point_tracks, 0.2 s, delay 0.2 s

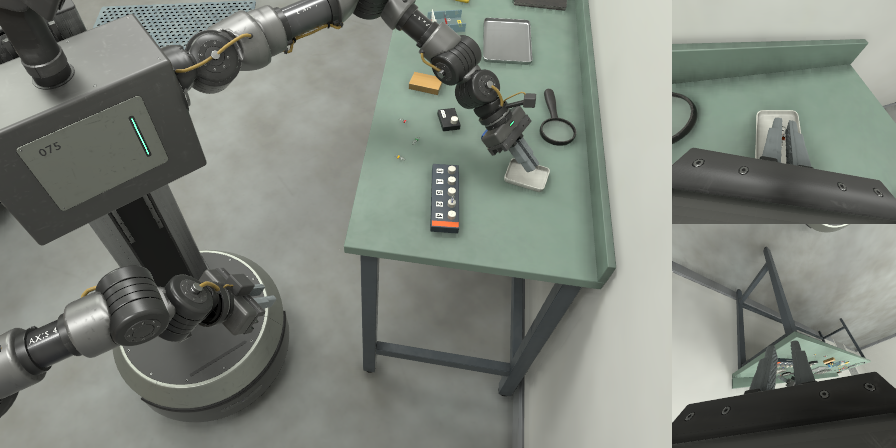R -130 128 975, 46 3 89, -69 -61 38, 20. L 435 -134 1228, 63 74 22, -62 65 -43, 8. Camera 1811, -5 -58 -81
0: (218.0, 301.3, 0.868)
1: (269.2, 302.5, 0.967)
2: (254.6, 287.4, 0.982)
10: (499.2, 120.9, 1.202)
11: (526.6, 166.8, 1.222)
12: (532.4, 159.3, 1.234)

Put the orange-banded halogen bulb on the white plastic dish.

0: (218.0, 301.2, 0.868)
1: (269.3, 302.5, 0.967)
2: (254.6, 287.4, 0.983)
10: (497.1, 127.9, 1.220)
11: (524.9, 172.0, 1.242)
12: (529.1, 166.6, 1.251)
